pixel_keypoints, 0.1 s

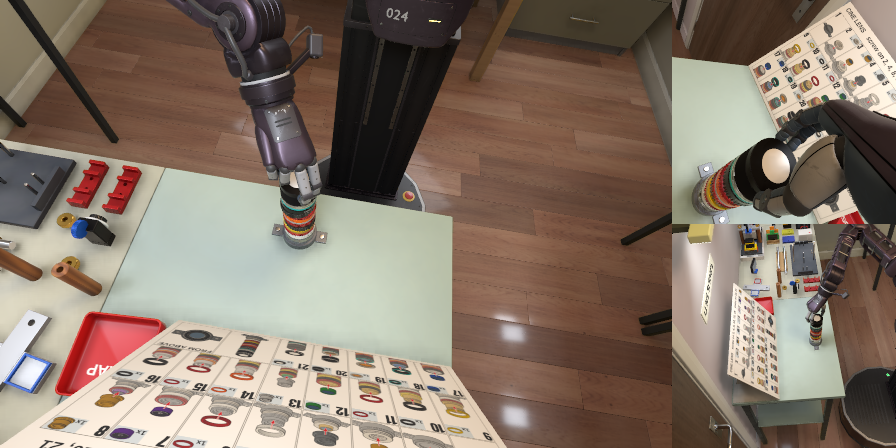R -54 -66 516, -8 45 89, 44 82 -38, 50, tips 12 8 105, 21 71 105, 5 71 105, -8 36 47, -18 35 43. Base. Camera 621, 8 -45 -89

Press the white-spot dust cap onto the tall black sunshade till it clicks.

R458328478449389488473457478t500490498i500510500m500511499r500499500l501499501
